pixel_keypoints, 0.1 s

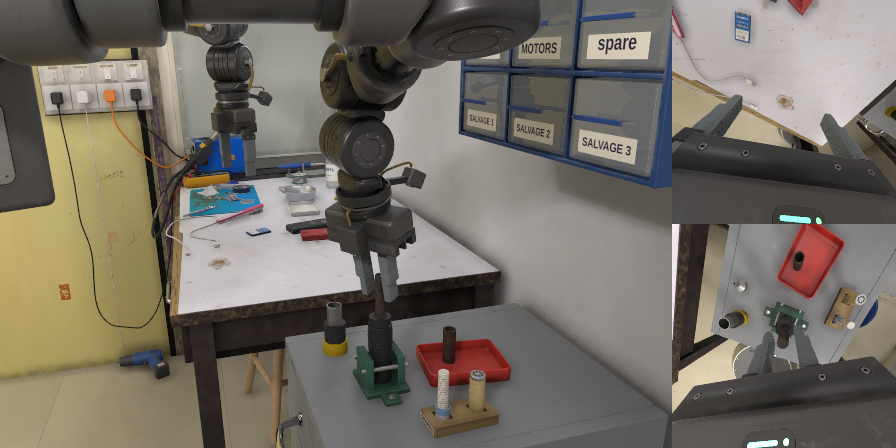R 59 87 769, 17 89 43, 75 17 -64, 28. L -206 -123 1186, 3 96 29, 55 23 -80, 110. Base. Camera 460, -3 -96 -29

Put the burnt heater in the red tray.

R529476499530588497555600501 L397326500
